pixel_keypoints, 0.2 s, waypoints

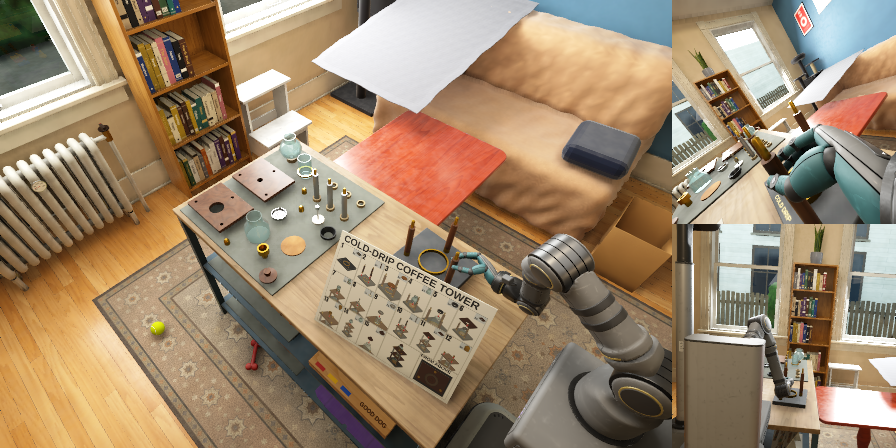R 341 113 1123, -96 3 28, 17 -74 65, 13, tips 12 27 104, 19 52 106, 4 53 106. Base. Camera 1063, -1 -66 -75

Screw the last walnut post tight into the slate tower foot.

R663563493618562503617554495t505532483i497474487m500485493 B500501500
